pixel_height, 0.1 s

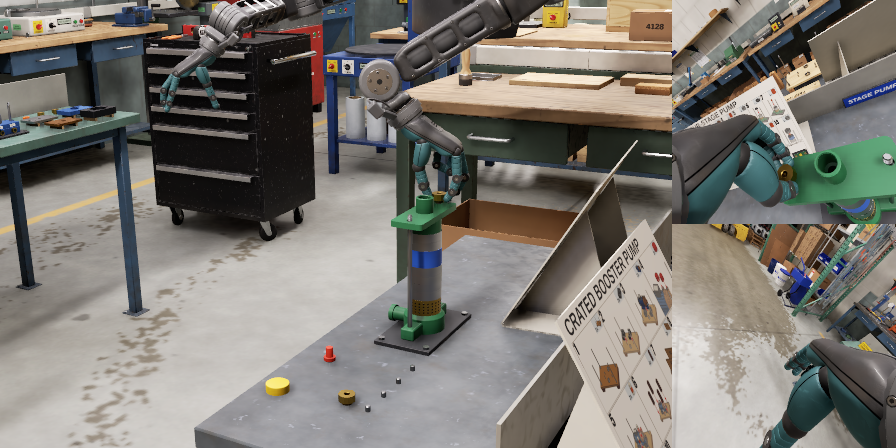R -360 373 2183, 0 100 0, -97 0 -23, 96, tips 15 -12 123, 21 106 124, 4 106 125, -13 107 122. L 171 425 1525, 0 100 0, -99 0 17, 18, tips 16 -30 124, 24 -62 125, 6 -62 125, -10 -42 56. Base. Camera 663, -1 30 95, 100 2 0

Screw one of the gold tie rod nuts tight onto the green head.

R190104291 L438192238500554500485t498485496i499507498m500507497r500500500 B500500500
